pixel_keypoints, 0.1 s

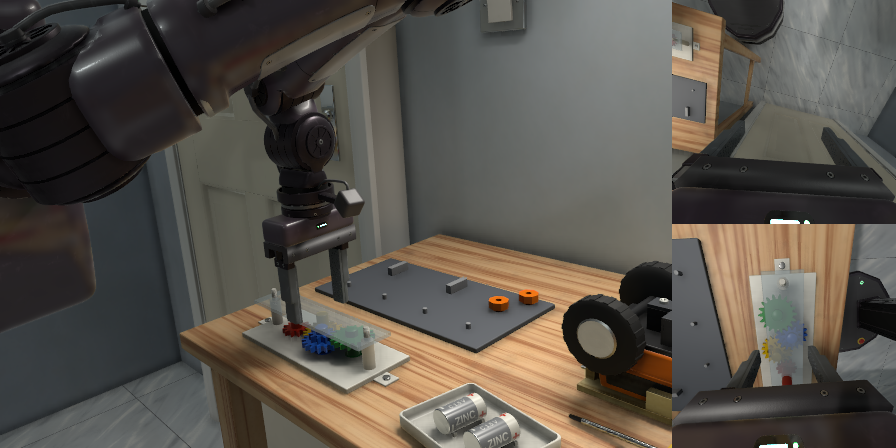R -23 100 810, 9 96 27, -74 25 -63, 67. L -269 -216 1136, 9 96 27, -75 -11 65, 110. Base. Camera 373, -9 -96 -28

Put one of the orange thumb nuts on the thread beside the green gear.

R494457502516580499490606506 L339215500329319500372318500 B500500500
